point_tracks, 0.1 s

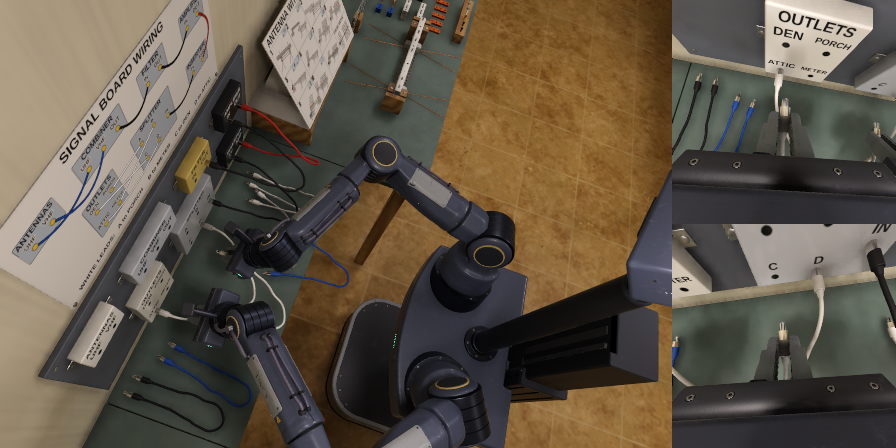R -265 76 1087, -67 9 74, 36 -83 42, 12. L -305 198 964, -68 9 73, 26 -90 35, 12. Base. Camera 1985, 15 -40 -91
0: (253.2, 252.1, 0.998)
1: (224.3, 259.6, 1.081)
2: (230.4, 248.3, 1.094)
10: (221.9, 317.6, 0.876)
11: (197.7, 306.6, 0.969)
12: (192.2, 321.0, 0.958)
base: (0.000, 0.000, 0.000)

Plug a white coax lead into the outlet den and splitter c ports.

0: (240.8, 246.3, 1.001)
1: (213.3, 253.0, 1.083)
2: (216.9, 245.8, 1.092)
10: (203.7, 313.7, 0.868)
11: (179.6, 306.9, 0.959)
12: (175.4, 315.6, 0.951)
